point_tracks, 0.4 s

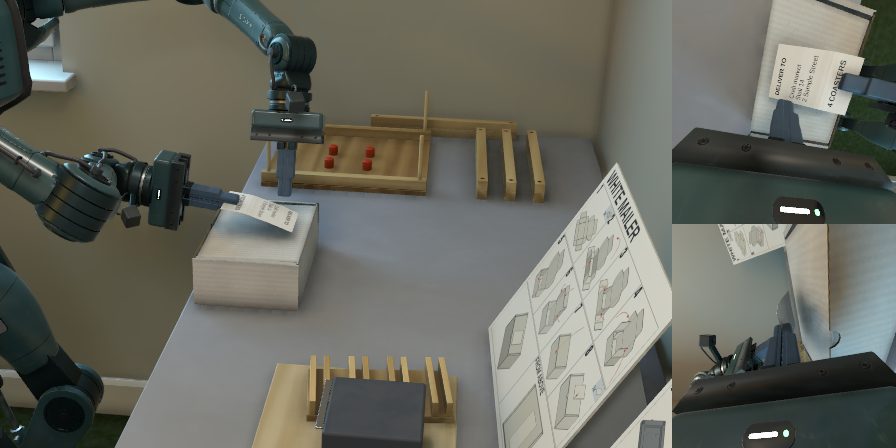R -162 -34 1718, 98 19 -4, -16 90 40, 0. L -80 -55 1756, -6 100 7, -99 -6 8, 0. Base. Camera 1575, 2 -92 -40
0: (153.4, 186.0, 1.723)
1: (230.4, 195.0, 1.714)
2: (228.8, 206.9, 1.722)
10: (288.1, 111.0, 1.749)
11: (277.4, 187.3, 1.757)
12: (290.1, 188.1, 1.756)
base: (0.000, 0.000, 0.000)

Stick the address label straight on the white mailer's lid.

0: (154.6, 200.9, 1.730)
1: (231.3, 209.9, 1.721)
2: (229.7, 221.6, 1.729)
10: (289.6, 133.5, 1.693)
11: (280.7, 210.3, 1.722)
12: (293.5, 211.2, 1.721)
